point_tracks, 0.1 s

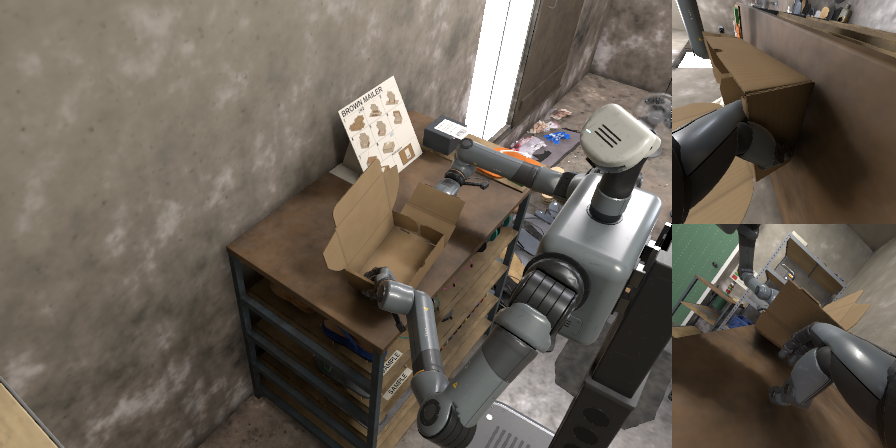R 312 -13 1792, -36 92 17, -46 -2 -89, 47, tips 17 15 123, 26 78 124, 6 78 124, -15 79 121. L 86 183 1601, -64 23 73, -58 49 -65, 4, tips 18 -42 122, 25 -65 124, 6 -62 124, -14 -58 120. Base. Camera 1249, 0 -73 -68
0: (450.7, 182.9, 1.772)
1: (438.7, 219.2, 1.821)
2: (432.2, 218.6, 1.762)
3: (0.017, 0.015, 0.123)
4: (0.026, 0.078, 0.124)
5: (0.006, 0.078, 0.124)
6: (-0.015, 0.079, 0.121)
10: (397.0, 282.4, 1.513)
11: (363.6, 291.6, 1.593)
12: (368.4, 286.7, 1.609)
13: (0.018, -0.042, 0.122)
14: (0.025, -0.065, 0.124)
15: (0.006, -0.062, 0.124)
16: (-0.014, -0.058, 0.120)
base: (0.000, 0.000, 0.000)

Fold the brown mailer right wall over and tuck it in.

0: (447.7, 185.4, 1.763)
1: (435.7, 221.7, 1.813)
2: (429.0, 221.2, 1.753)
3: (0.017, 0.014, 0.124)
4: (0.026, 0.079, 0.124)
5: (0.006, 0.079, 0.125)
6: (-0.016, 0.079, 0.121)
10: (399.6, 283.6, 1.530)
11: (364.3, 292.5, 1.604)
12: (368.0, 288.9, 1.618)
13: (0.020, -0.067, 0.110)
14: (0.024, -0.051, 0.120)
15: (0.006, -0.056, 0.121)
16: (-0.014, -0.057, 0.119)
